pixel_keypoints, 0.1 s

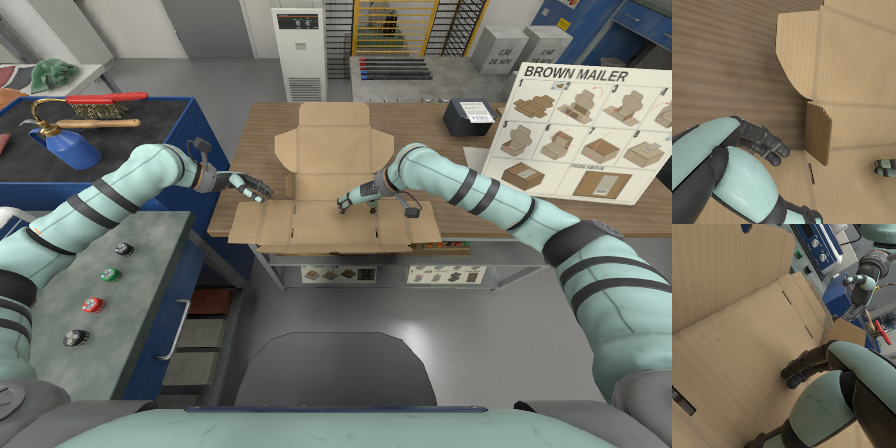R 58 -36 592, -2 38 92, -100 -3 -1, 64, tips 12 1 105, 16 79 106, 4 75 105. L -175 -70 547, 85 50 19, 0 36 -93, 56, tips 13 -5 105, 18 -74 106, 4 -74 105. Base. Head 0 50. Camera 1355, 0 -54 -84

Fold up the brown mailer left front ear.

R526445514533481510508481512t501506501i501496501m500500500 L376426489420475504429455506t500504500i500496500m500496500 B500500500
